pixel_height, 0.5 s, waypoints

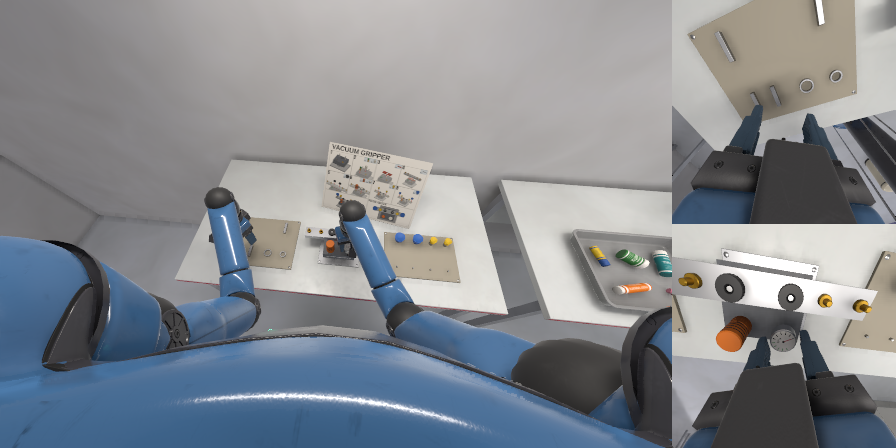R 47 771 365, 0 100 0, 97 0 23, 44. L -337 752 396, 0 100 0, 81 0 -58, 59. Base. Head 6 59. Camera 894, 0 86 51, 100 0 0

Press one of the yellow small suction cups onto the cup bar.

R388236140500441500504 L245235143 B500500500
